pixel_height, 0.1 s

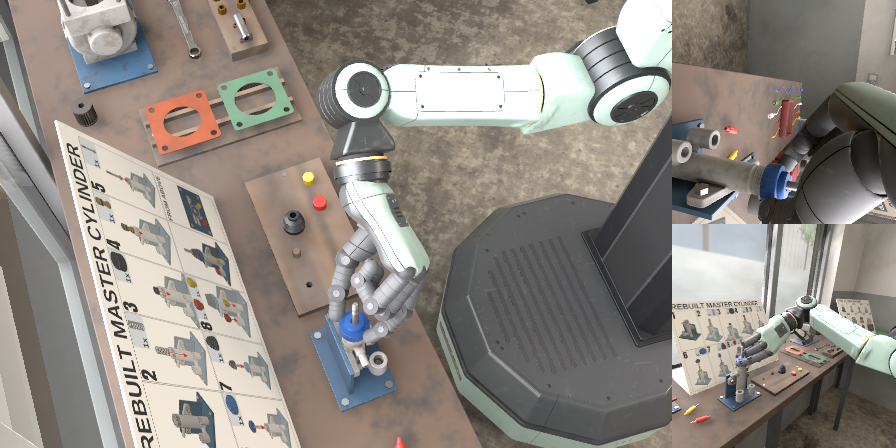R 19 848 343, -45 62 -64, 81 -3 -59, 17, tips 20 32 149, 20 81 150, 8 54 76, -13 52 67. Camera 985, 0 87 49, 100 1 0

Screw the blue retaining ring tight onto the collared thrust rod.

R356321133500512500485t502515497i502485496m500500500r500500500
